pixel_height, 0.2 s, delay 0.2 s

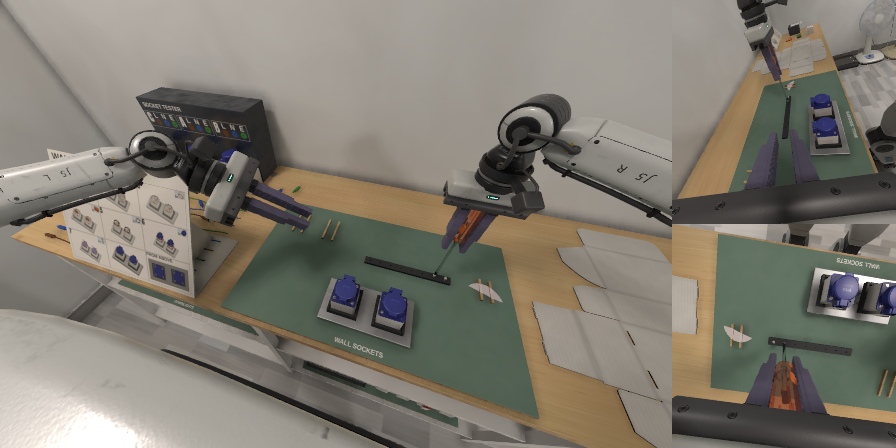R 257 386 297, 0 100 0, -95 0 30, 25. L -67 331 322, 83 55 0, -12 19 -97, 20. Base. Camera 546, 0 74 68, 100 0 0

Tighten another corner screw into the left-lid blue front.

R455241168500500500475 L303217215 B500500500
